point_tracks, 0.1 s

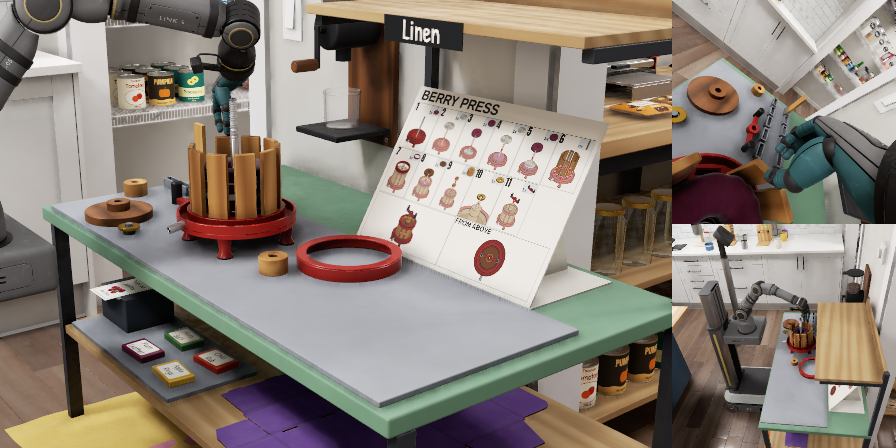R -200 -174 1757, 1 96 26, -31 -25 92, 24, tips 13 20 104, 18 57 105, 3 58 105. Base. Camera 558, 0 -95 -30
0: (221.1, 59.2, 1.725)
1: (226.6, 128.5, 1.737)
2: (221.5, 124.6, 1.777)
3: (0.013, 0.020, 0.104)
4: (0.018, 0.057, 0.105)
5: (0.003, 0.058, 0.105)
base: (0.000, 0.000, 0.000)

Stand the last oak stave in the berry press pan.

0: (221.0, 39.7, 1.759)
1: (223.8, 108.0, 1.768)
2: (223.0, 104.4, 1.812)
4: (0.018, 0.058, 0.105)
5: (0.004, 0.059, 0.106)
